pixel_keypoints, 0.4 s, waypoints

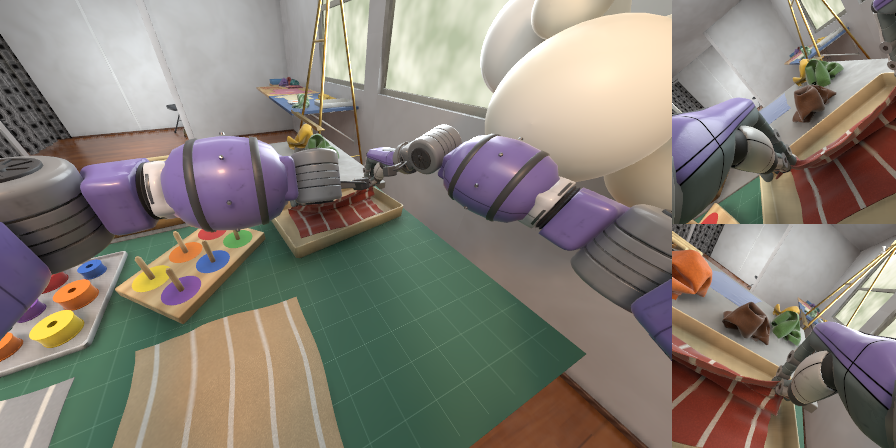R 92 -111 609, -16 53 83, -39 -81 44, 0, tips 15 48 123, 22 54 127, 3 46 125, -13 47 122. L -74 -55 535, -13 52 84, 33 83 -46, 0, tips 12 -48 124, 21 -51 126, 1 -52 128, -13 -47 122. Base. Head 0 37. Camera 361, 0 -80 -60

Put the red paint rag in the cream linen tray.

R547386501535445497530434503t505531481i497475488m503490494 L469411500469471499467462499t508465481i498524488m505515491r500500500 E500500
